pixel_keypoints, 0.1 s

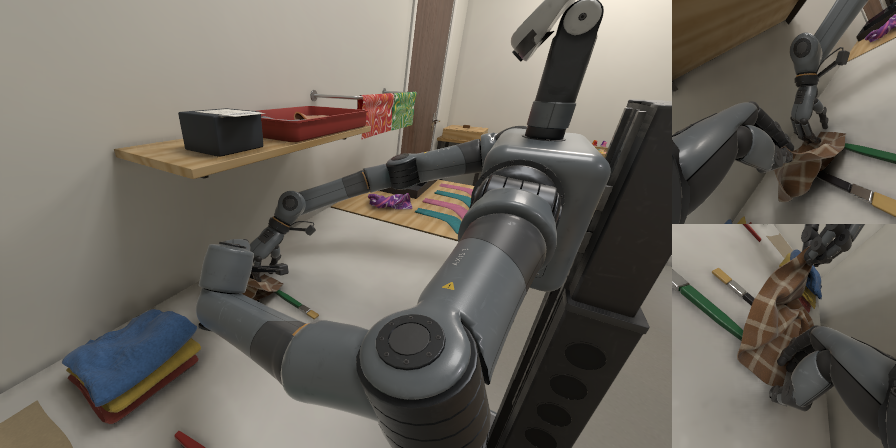R -211 146 880, -14 84 52, -67 30 -68, 33, tips 17 22 123, 26 72 125, 6 72 125, -15 71 121. L -215 114 692, -15 65 74, 28 75 -60, 0, tips 16 -42 123, 24 -52 125, 6 -48 124, -13 -48 121. Base. Camera 1317, 2 -90 -43

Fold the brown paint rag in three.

R429524500435568500420579500t500500500i500499500m500500500r499500500 Lt507461477i498524487m500511493r500500500 B500500500
